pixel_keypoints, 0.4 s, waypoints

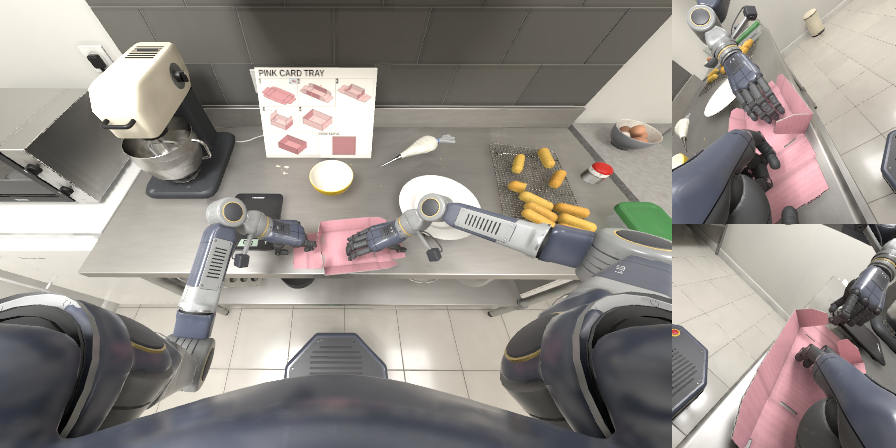R 123 96 700, -3 52 85, -99 11 -10, 96, tips 15 -37 105, 21 129 107, 4 130 108, -12 131 104, -31 125 83. L -115 84 671, 6 53 85, -99 13 -1, 27, tips 16 -18 106, 16 -77 107, 6 -44 74, -10 -40 66, -22 -39 60. Base. Head 0 58. Camera 641, 0 -53 -85

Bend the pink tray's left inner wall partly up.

R545519520558543513521550521t499506505m497484509r500500500l500500500 L453518542455547535468544535t500500500i499500500m500500499r500500499l500500499 B500500500
